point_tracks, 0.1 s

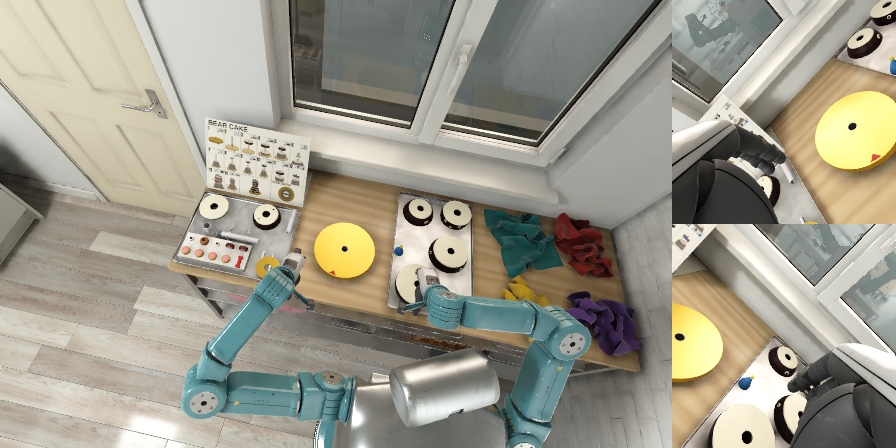R 226 187 968, -7 49 87, 18 -85 49, 72, tips 15 -12 123, 16 105 124, 6 44 74. L -118 150 988, -11 47 87, -23 84 -48, 96, tips 15 12 123, 23 -106 124, 6 -106 125. Base. Camera 1263, 7 -49 -87
0: (429.1, 274.6, 0.864)
1: (414.9, 306.1, 0.946)
2: (417.0, 274.9, 0.991)
3: (0.015, -0.012, 0.123)
4: (0.016, 0.105, 0.124)
5: (0.006, 0.044, 0.074)
10: (293.8, 259.8, 0.883)
11: (287.6, 295.1, 0.960)
12: (299.4, 257.7, 1.016)
13: (0.015, 0.012, 0.123)
14: (0.023, -0.106, 0.124)
15: (0.006, -0.106, 0.125)
base: (0.000, 0.000, 0.000)

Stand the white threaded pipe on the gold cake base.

0: (429.2, 274.6, 0.864)
1: (414.9, 306.1, 0.946)
2: (417.1, 274.8, 0.991)
4: (0.016, 0.106, 0.124)
10: (294.1, 253.0, 0.900)
11: (286.3, 286.9, 0.980)
12: (299.3, 250.6, 1.034)
